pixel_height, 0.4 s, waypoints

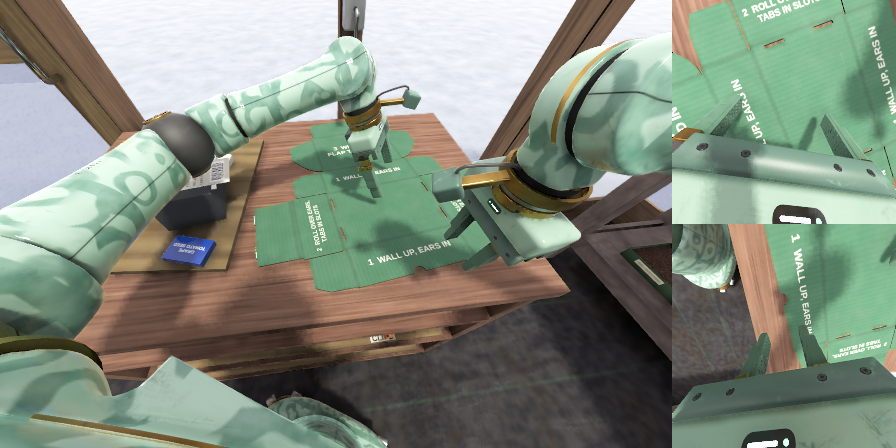R 185 281 170, -3 100 8, -25 -9 97, 40. L 103 330 391, 39 91 -12, -32 1 -95, 110. Base. Camera 371, 0 80 61, 100 0 0

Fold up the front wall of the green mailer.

R452250068500499499500 L379179026500500500500 B500500500
